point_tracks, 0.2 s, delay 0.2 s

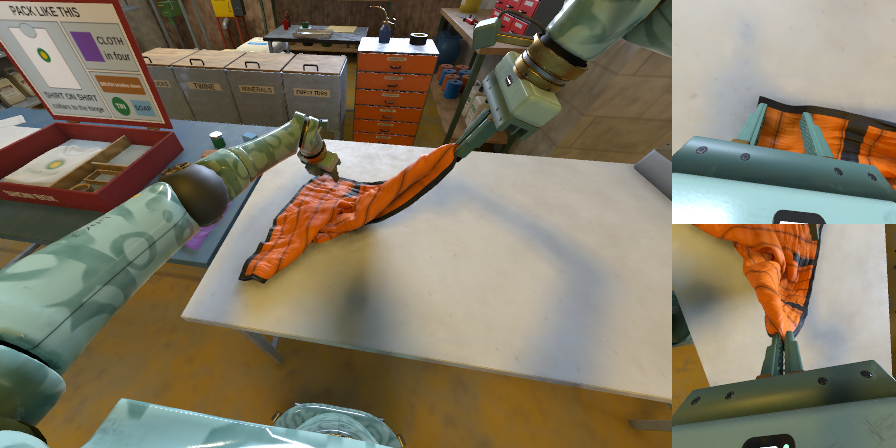R 219 -132 385, -27 44 86, 15 -86 49, 4. L -24 -156 717, 25 28 93, 84 42 -35, 47. Base. Head 8 50. Camera 467, 0 -64 -77
0: (534.0, 76.1, 0.282)
1: (463.1, 151.1, 0.379)
2: (461.2, 141.3, 0.391)
10: (315.0, 153.0, 0.606)
11: (336.4, 177.9, 0.705)
12: (319.1, 170.7, 0.729)
base: (0.000, 0.000, 0.000)
head: (0.140, 0.874)

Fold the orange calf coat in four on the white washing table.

0: (533.7, 76.1, 0.283)
1: (462.8, 150.0, 0.381)
2: (461.3, 141.9, 0.390)
10: (315.0, 154.5, 0.609)
11: (335.2, 178.8, 0.710)
12: (320.0, 172.4, 0.731)
